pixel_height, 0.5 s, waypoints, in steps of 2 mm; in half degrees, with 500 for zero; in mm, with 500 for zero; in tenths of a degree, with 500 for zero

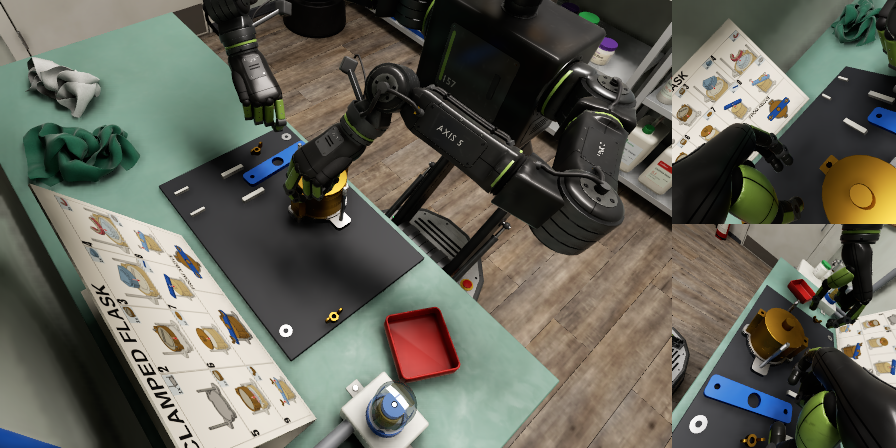R -96 603 667, -1 100 1, 53 1 -85, 29, tips 16 17 107, 16 78 108, 7 43 74, -10 40 66, -21 39 59. L 3 579 477, -1 100 1, 91 1 42, 37, tips 15 -21 124, 24 -72 126, 6 -73 126, -10 -40 66, -21 -39 59. Base. Camera 1618, 6 82 57, 100 -7 0

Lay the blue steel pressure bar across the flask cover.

R276139492499500500501t500500501i500500500m500500500r500500500l500500500 L292254534499508498499t500500500i500500500m500500500r500500500l500500499 B500500500
